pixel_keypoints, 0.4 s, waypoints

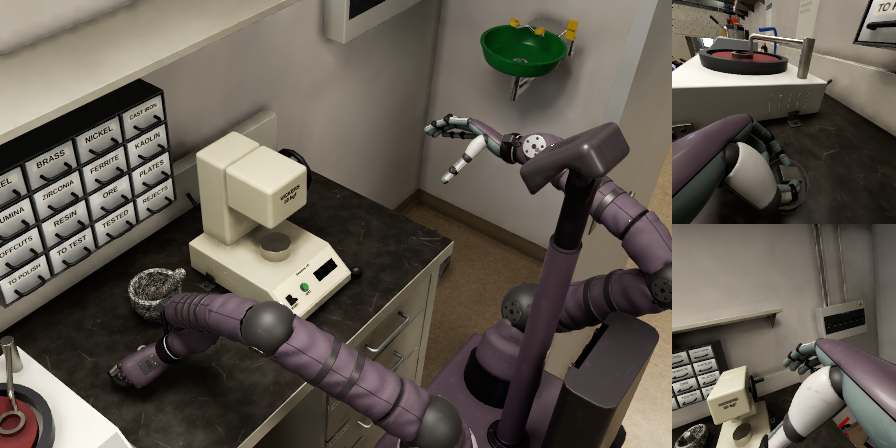R 225 -154 1708, -85 39 35, -19 -86 48, 114, tips 15 -24 137, 21 109 141, 4 109 141, -13 110 136, -28 111 118. L -489 329 1792, -51 27 82, 68 -45 57, 9, tips 15 -25 139, 15 -60 141, 7 -37 66, -9 -36 59, -23 -36 53. Camera 1445, 3 -77 -64

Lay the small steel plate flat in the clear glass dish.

R650360500 L306705502294711501287718504t500498500i500502500m500500500r500500500l500500500
